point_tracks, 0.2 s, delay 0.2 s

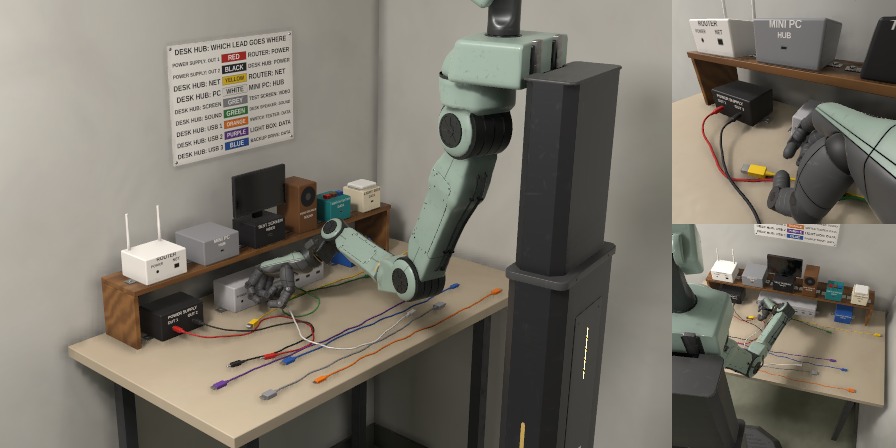R -183 209 2359, -33 93 -17, -86 -22 45, 9, tips 22 36 129, 24 76 130, 8 52 89, -13 48 80. Base. Camera 1760, 0 -95 -32
0: (278.3, 261.3, 2.380)
1: (267.2, 307.5, 2.353)
2: (257.5, 304.5, 2.366)
3: (0.022, 0.036, 0.129)
4: (0.024, 0.076, 0.130)
5: (0.008, 0.052, 0.089)
6: (-0.013, 0.048, 0.080)
base: (0.000, 0.000, 0.000)

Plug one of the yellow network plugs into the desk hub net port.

0: (269.4, 272.7, 2.357)
1: (258.5, 319.5, 2.330)
2: (248.7, 316.5, 2.343)
3: (0.022, 0.035, 0.128)
4: (0.024, 0.077, 0.130)
5: (0.008, 0.053, 0.090)
